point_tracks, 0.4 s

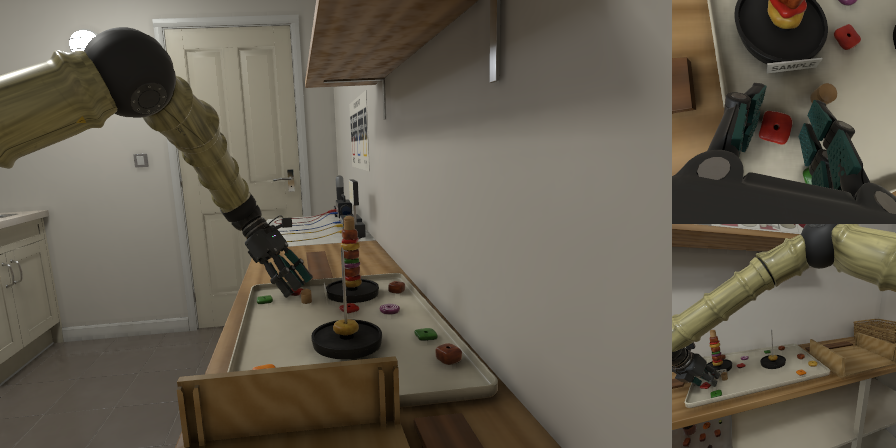R -96 138 1017, 61 79 -8, -34 18 -92, 51. Camera 343, -5 -98 -17
0: (264.5, 241.0, 1.027)
1: (301.0, 276.5, 1.050)
2: (288.1, 285.5, 0.985)

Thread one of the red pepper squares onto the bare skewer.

0: (264.8, 240.6, 1.029)
1: (299.6, 277.0, 1.045)
2: (290.1, 283.7, 0.996)
